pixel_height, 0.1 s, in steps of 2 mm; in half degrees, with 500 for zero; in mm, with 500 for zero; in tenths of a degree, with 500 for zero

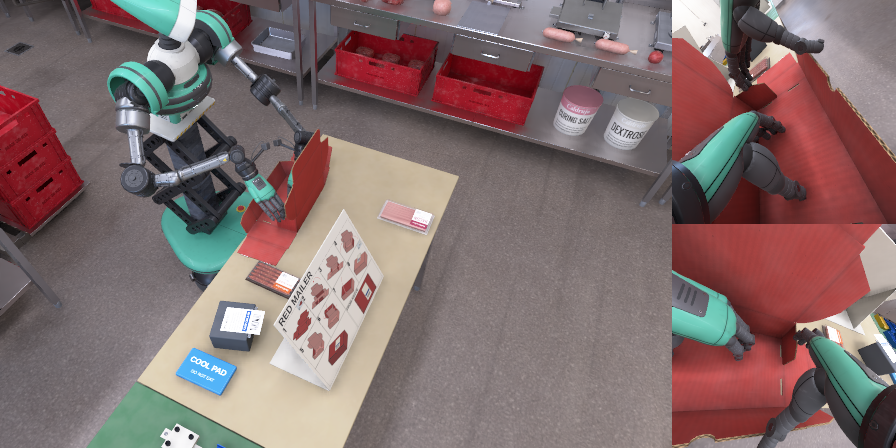R -221 1251 1142, 4 99 11, 71 5 -71, 96, tips 15 -36 106, 20 131 106, 5 130 109, -13 131 104, -31 125 83. L -137 1303 1234, 1 100 -2, 24 2 97, 92, tips 15 7 124, 21 -97 126, 3 -103 124, -13 -100 122, -28 -99 105. Base. Camera 2119, 1 77 64, 100 -1 0

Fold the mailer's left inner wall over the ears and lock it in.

R269206428498498498500i502494504m499500499 L296198397502500501485t500488502i500502500m501504501r500500500l500500500 B500500500
